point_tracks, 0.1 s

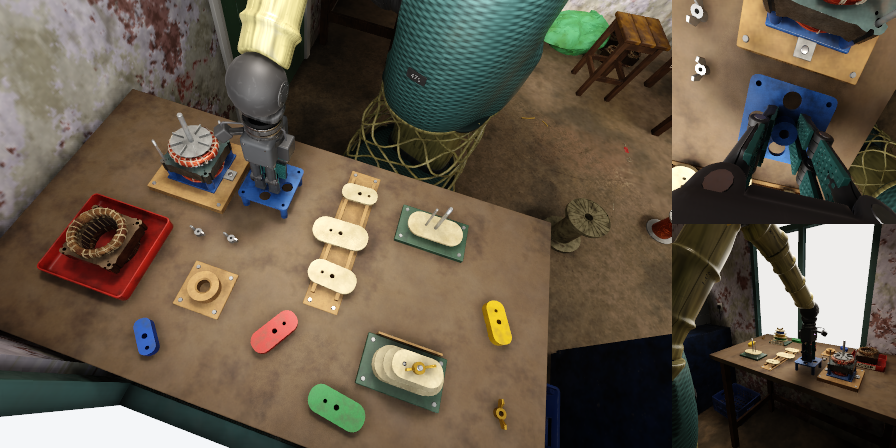R -133 -97 680, -9 44 89, 31 -84 44, 27. Camera 642, 9 -44 -89
0: (264.3, 136.3, 0.573)
1: (265.5, 184.7, 0.670)
2: (274.7, 166.8, 0.691)

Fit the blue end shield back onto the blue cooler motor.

0: (264.3, 136.3, 0.573)
1: (268.2, 179.4, 0.676)
2: (272.1, 171.8, 0.685)
